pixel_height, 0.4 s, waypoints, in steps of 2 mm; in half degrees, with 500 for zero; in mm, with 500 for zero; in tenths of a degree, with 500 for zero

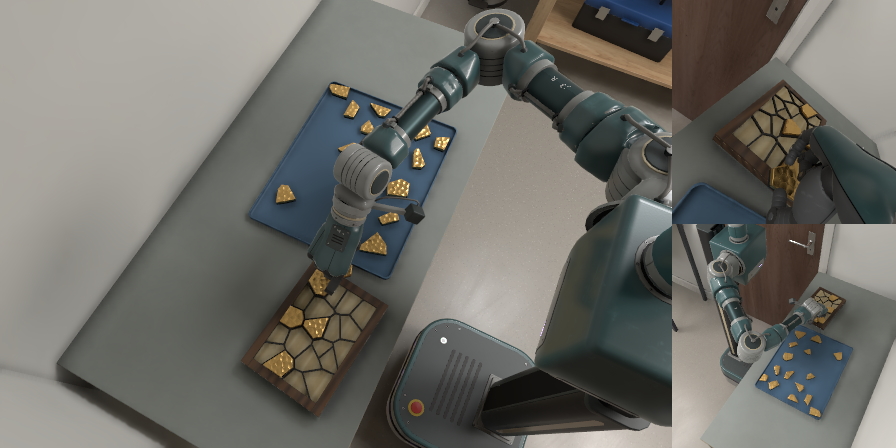R 13 846 294, 0 100 1, -44 1 -90, 18, tips 17 24 107, 17 69 107, 7 44 63, -10 43 56, -22 42 50. Base. Camera 1759, 0 91 42, 100 0 0

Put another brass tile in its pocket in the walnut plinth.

R347319454499544500485t501512495i502490496m500500500r500500500l501499500 B500500500
